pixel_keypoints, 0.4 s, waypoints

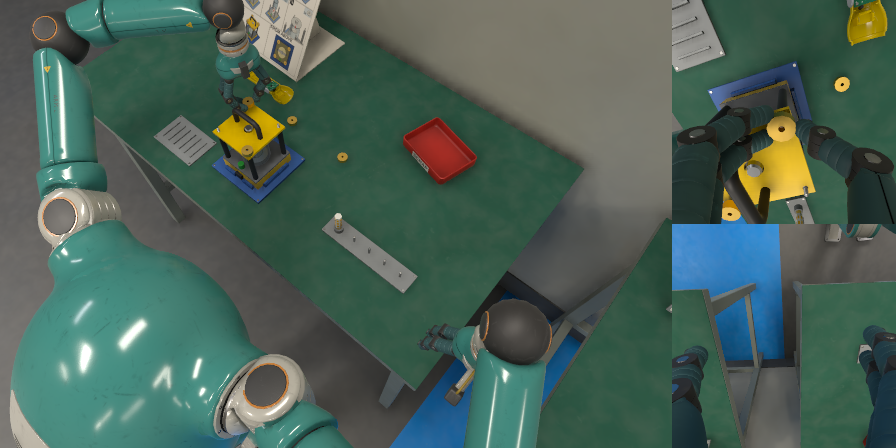R 202 223 739, 2 44 90, -76 -57 30, 126, tips 0 -75 146, 12 74 147, -12 74 147. L -192 -274 1060, 3 46 89, 88 -44 20, 17, tips 0 17 145, 12 -16 147, -12 -16 146. Base. Camera 968, -2 -46 -89

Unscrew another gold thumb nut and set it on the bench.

R650691500i500500500 L402253500422317494404312506t500503500i500497500m500497500 B500500500
